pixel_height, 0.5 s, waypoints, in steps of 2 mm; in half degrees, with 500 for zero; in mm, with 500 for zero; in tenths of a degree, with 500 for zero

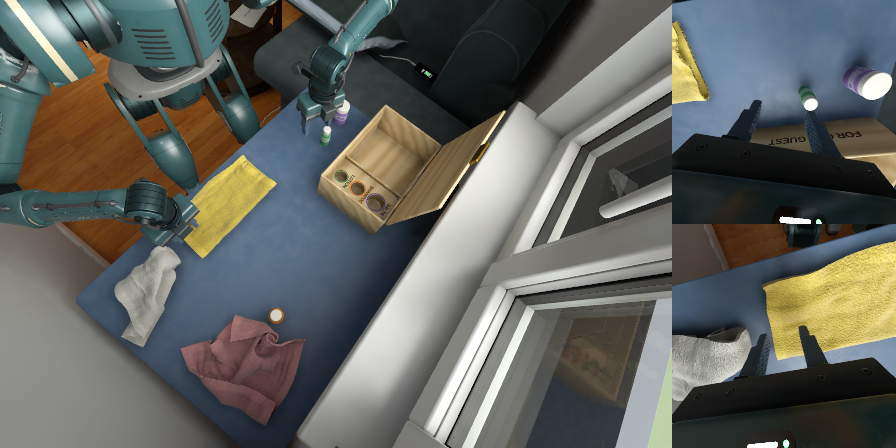R -244 784 234, 5 100 5, 60 -7 79, 41. L 67 716 533, 0 100 1, 84 0 54, 61. Base. Camera 1576, 16 93 33, 99 -17 0

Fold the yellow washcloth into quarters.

R187233386500500500500 L316125429500500500500 B500500500
